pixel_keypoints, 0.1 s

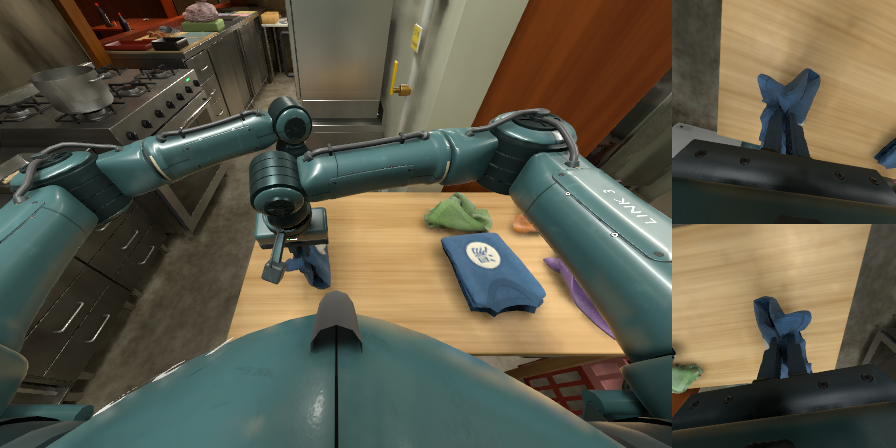R -69 53 450, 1 48 88, -100 8 -4, 10. L -77 -22 515, -1 71 70, 100 -6 7, 7. Base. Head 0 49. Camera 1347, 0 -66 -75

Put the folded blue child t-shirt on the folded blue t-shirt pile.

R452480453469528464458530465 L458402465470475470460476471 B500500500 E500500
